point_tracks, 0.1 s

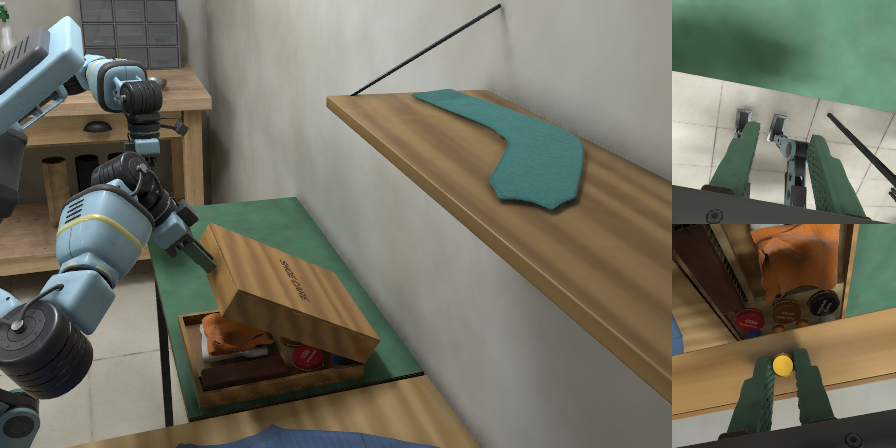R -226 65 1148, 52 65 55, -35 -43 83, 18. L -418 -75 1485, 1 96 29, 36 27 -90, 40. Base. Camera 799, 6 -89 -44
0: (159.3, 215.0, 1.081)
1: (207.5, 265.4, 1.132)
2: (203.5, 254.9, 1.164)
10: (144.2, 136.7, 1.450)
11: (150.8, 192.6, 1.458)
12: (148.0, 186.8, 1.512)
base: (0.000, 0.000, 0.000)

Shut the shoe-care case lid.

0: (153.4, 224.5, 1.086)
1: (200.1, 274.9, 1.138)
2: (196.8, 265.7, 1.165)
10: (144.1, 136.7, 1.450)
11: (150.7, 192.7, 1.458)
12: (147.9, 186.9, 1.511)
